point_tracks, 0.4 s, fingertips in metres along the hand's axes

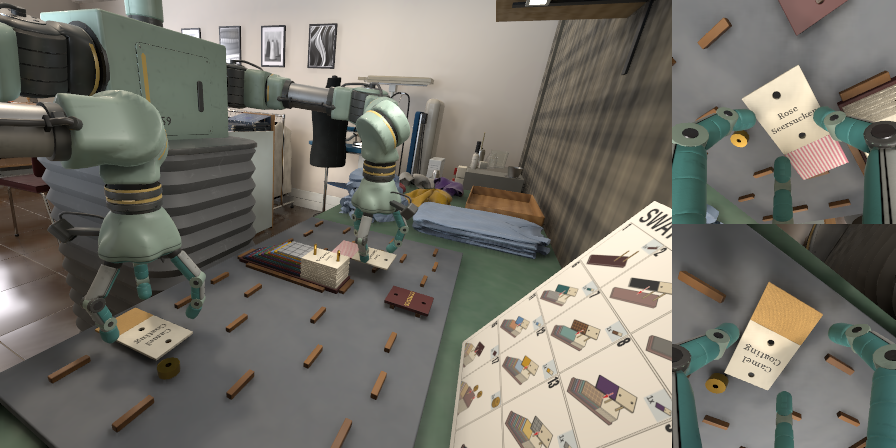R -260 119 441, -8 94 33, 39 -28 88, 92, tips 0 -54 147, 46 27 147, -47 27 147. L 76 47 652, -2 90 44, -47 38 -80, 59, tips 0 39 147, 31 -20 146, -31 -20 146. Base. Camera 330, 8 -94 -34
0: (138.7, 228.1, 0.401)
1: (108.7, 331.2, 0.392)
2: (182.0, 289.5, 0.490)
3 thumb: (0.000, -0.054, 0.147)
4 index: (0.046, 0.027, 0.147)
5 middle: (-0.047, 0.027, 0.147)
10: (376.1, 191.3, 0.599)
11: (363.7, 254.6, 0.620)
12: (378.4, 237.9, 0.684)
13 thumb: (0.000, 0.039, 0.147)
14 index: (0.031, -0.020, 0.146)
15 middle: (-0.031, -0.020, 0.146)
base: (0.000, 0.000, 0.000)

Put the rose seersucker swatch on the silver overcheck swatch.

0: (138.7, 228.1, 0.401)
1: (108.6, 331.3, 0.391)
2: (182.3, 289.4, 0.490)
3 thumb: (0.000, -0.055, 0.146)
4 index: (0.047, 0.027, 0.147)
10: (374.7, 170.6, 0.593)
11: (360.9, 234.4, 0.607)
12: (372.9, 225.1, 0.662)
13 thumb: (0.000, 0.036, 0.146)
14 index: (0.030, -0.018, 0.146)
15 middle: (-0.029, -0.017, 0.146)
